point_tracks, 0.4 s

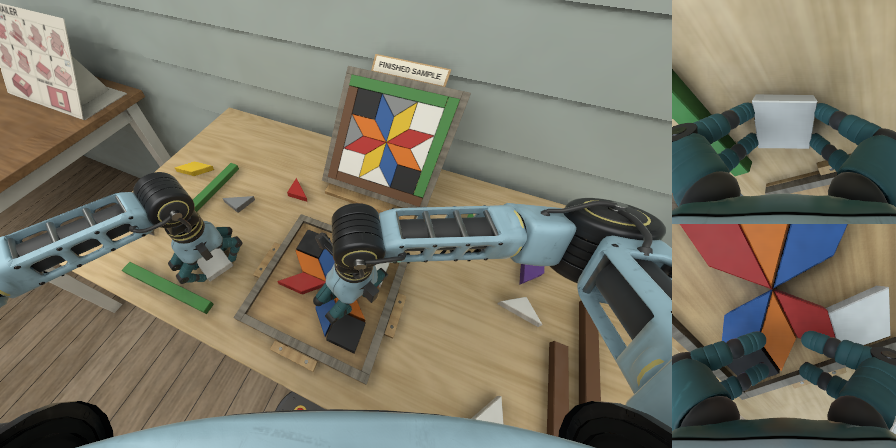R 27 143 547, 0 57 82, 76 -53 37, 30, tips 19 -23 109, 19 23 109, -19 23 109, -19 -23 109. L -269 88 617, 0 57 82, 74 -55 38, 52, tips 19 35 119, 19 -34 118, -19 -34 118, -19 35 118. Base. Head 0 55. Camera 568, 0 -57 -82
0: (352.1, 269.1, 0.449)
1: (339.2, 303.9, 0.538)
2: (358.1, 288.0, 0.557)
3: (0.019, -0.023, 0.109)
4: (0.019, 0.023, 0.109)
5: (-0.019, 0.023, 0.109)
6: (-0.019, -0.023, 0.109)
10: (190.9, 233.6, 0.518)
11: (228.3, 253.1, 0.631)
12: (198.5, 272.9, 0.603)
13: (0.019, 0.035, 0.119)
14: (0.019, -0.034, 0.118)
15: (-0.019, -0.034, 0.118)
16: (-0.019, 0.035, 0.118)
base: (0.000, 0.000, 0.000)
head: (0.000, 0.960)

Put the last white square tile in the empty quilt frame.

0: (408.5, 249.9, 0.457)
1: (383.4, 280.9, 0.554)
2: (408.1, 278.3, 0.557)
5: (-0.019, 0.024, 0.109)
10: (189.7, 227.6, 0.490)
11: (226.8, 252.1, 0.598)
12: (201.0, 266.6, 0.579)
13: (0.019, 0.028, 0.117)
14: (0.019, -0.023, 0.116)
15: (-0.019, -0.024, 0.116)
16: (-0.019, 0.023, 0.115)
